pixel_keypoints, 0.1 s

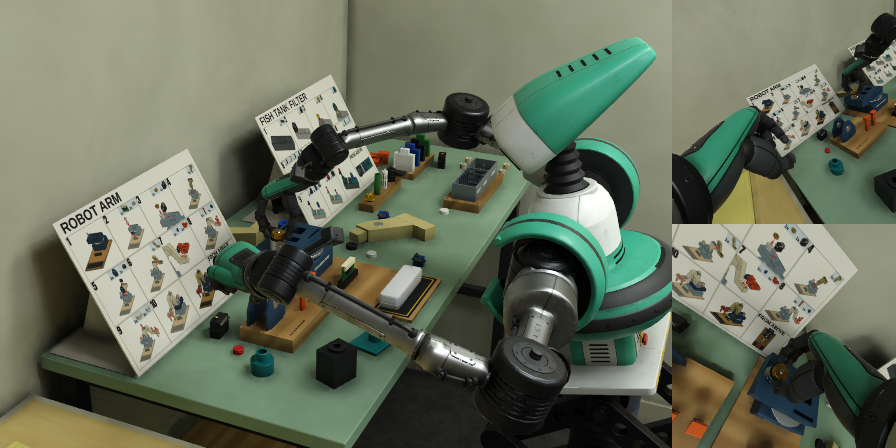R -115 15 1855, -1 91 42, -92 -17 36, 26, tips 14 27 125, 24 68 126, 6 67 125, -10 43 56, -22 42 51. L -136 100 1412, -7 56 83, 66 65 -39, 9, tips 15 -30 124, 15 -64 125, 6 -43 74, -9 -40 66, -21 -39 60. Base. Camera 910, 2 -91 -41

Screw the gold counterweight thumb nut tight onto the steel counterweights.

R441427501455509507430511495t500500500i500499500m500500500r500500500l501500500 L410532500418607499404585501t500501501i500500500m500500500r500500500l500500500 B500500500
